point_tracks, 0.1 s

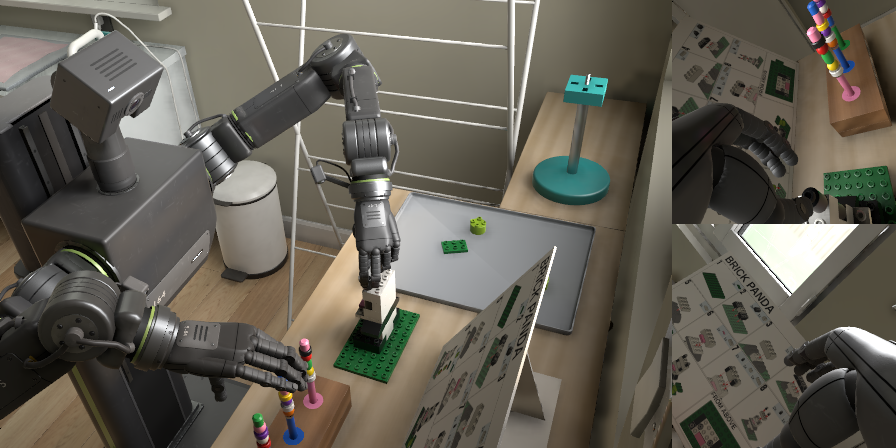R -84 172 717, 41 71 57, 91 -34 -24, 81, tips 13 -10 103, 18 89 104, 3 90 105, -11 90 102, -24 88 86. L 49 75 1012, 5 79 61, -8 -60 79, 26, tips 13 -20 104, 20 -59 105, 5 -57 105, -8 -34 52, -18 -33 47. Base. Camera 854, -8 -79 -61
0: (200.2, 310.1, 0.649)
1: (218.6, 392.9, 0.729)
2: (299.6, 366.6, 0.705)
3: (0.013, -0.010, 0.103)
4: (0.018, 0.089, 0.104)
5: (0.003, 0.090, 0.105)
6: (-0.011, 0.090, 0.102)
7: (-0.024, 0.088, 0.086)
10: (365.5, 209.4, 0.939)
11: (365.1, 262.2, 1.030)
12: (368.7, 281.9, 0.993)
13: (0.013, -0.020, 0.104)
14: (0.020, -0.059, 0.105)
15: (0.005, -0.057, 0.105)
16: (-0.008, -0.034, 0.052)
17: (-0.018, -0.033, 0.047)
base: (0.000, 0.000, 0.000)

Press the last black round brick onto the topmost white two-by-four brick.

0: (200.5, 310.8, 0.649)
1: (218.7, 393.4, 0.729)
2: (299.8, 367.2, 0.705)
10: (365.7, 215.7, 0.934)
11: (365.5, 268.2, 1.025)
12: (369.2, 288.0, 0.989)
15: (0.005, -0.058, 0.105)
16: (-0.008, -0.034, 0.054)
17: (-0.018, -0.033, 0.048)
